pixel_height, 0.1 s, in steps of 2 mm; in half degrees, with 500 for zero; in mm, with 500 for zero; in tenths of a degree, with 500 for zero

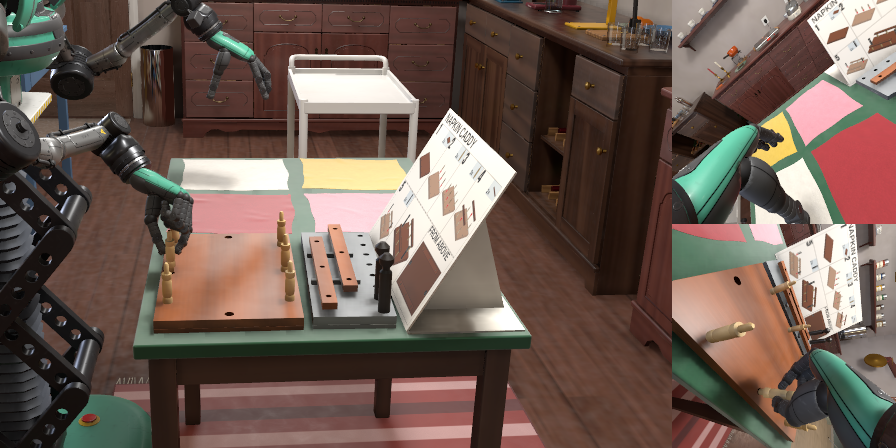R -266 577 1438, 6 86 -50, 99 -1 12, 3, tips 16 35 124, 16 59 125, 7 45 63, -11 43 56, -22 42 51. L -199 414 1935, 1 100 0, -99 1 -12, 96, tips 15 12 123, 21 -106 124, 4 -106 125, -13 -107 122, -28 -104 102. Base. Camera 1406, 1 34 94, 100 -3 0

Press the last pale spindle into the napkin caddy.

R169246415500500500497t501510497i502491497m500500500r500500500l500500500 L237093496500500500500 B500500500
